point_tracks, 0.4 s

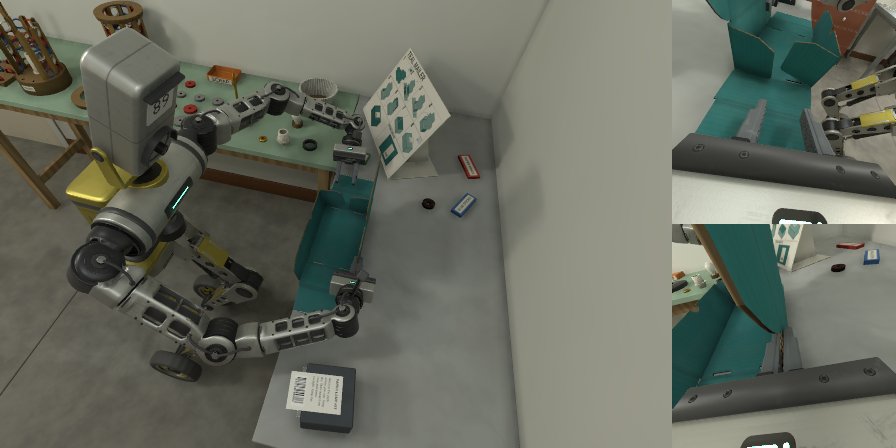R 62 106 1006, 20 -57 80, 97 20 -10, 2. L 32 -149 1226, -17 96 -23, -99 -15 7, 45. Base. Camera 907, 7 -61 -79
0: (350.0, 292.1, 0.910)
1: (353.2, 260.1, 1.007)
2: (361.1, 261.8, 1.004)
10: (349.8, 147.0, 1.253)
11: (334.9, 177.8, 1.228)
12: (353.9, 180.5, 1.223)
base: (0.000, 0.000, 0.000)

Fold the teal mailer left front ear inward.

0: (350.0, 293.2, 0.911)
1: (353.7, 260.4, 1.006)
2: (360.7, 261.8, 1.004)
10: (358.7, 129.6, 1.263)
11: (356.2, 162.6, 1.234)
12: (375.0, 159.2, 1.235)
